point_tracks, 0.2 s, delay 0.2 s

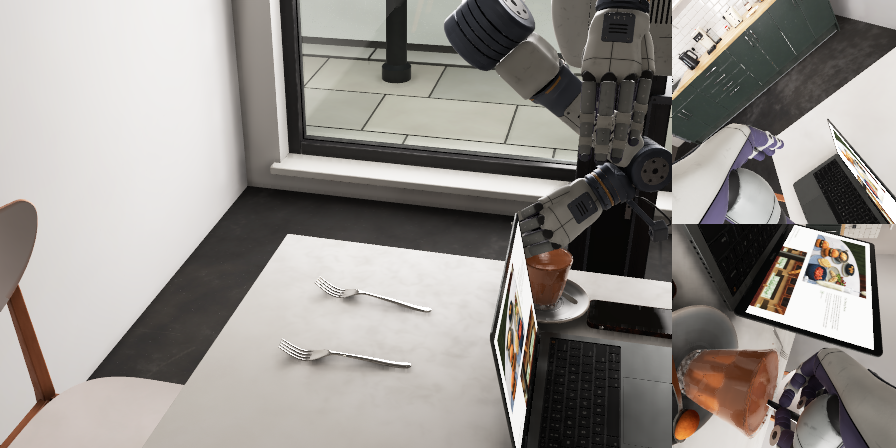R 281 33 1430, -66 34 67, -53 43 -73, 0, tips 17 36 107, 19 51 108, 7 43 68, -10 41 61, -22 40 56. L 303 -109 1088, 3 87 49, 29 -48 83, 96, tips 15 12 123, 21 -106 124, 4 -106 125, -13 -107 122, -28 -104 102. Camera 843, -3 -87 -49
0: (582.9, 218.1, 1.350)
1: (520.1, 241.8, 1.438)
2: (515.1, 247.6, 1.423)
3: (0.017, 0.036, 0.107)
4: (0.019, 0.051, 0.108)
5: (0.007, 0.043, 0.068)
6: (-0.010, 0.041, 0.061)
7: (-0.022, 0.040, 0.056)
10: (604.6, 30.2, 1.028)
11: (595.9, 110.9, 1.136)
12: (590.2, 150.2, 1.040)
13: (0.015, 0.012, 0.123)
14: (0.021, -0.106, 0.124)
15: (0.004, -0.106, 0.125)
16: (-0.013, -0.107, 0.122)
17: (-0.028, -0.104, 0.102)

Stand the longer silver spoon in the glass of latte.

0: (583.1, 219.1, 1.351)
1: (520.3, 242.8, 1.439)
2: (515.3, 248.6, 1.424)
3: (0.018, 0.040, 0.104)
4: (0.019, 0.049, 0.107)
5: (0.007, 0.044, 0.068)
10: (604.8, 30.2, 1.028)
11: (596.0, 110.9, 1.136)
12: (590.4, 150.3, 1.039)
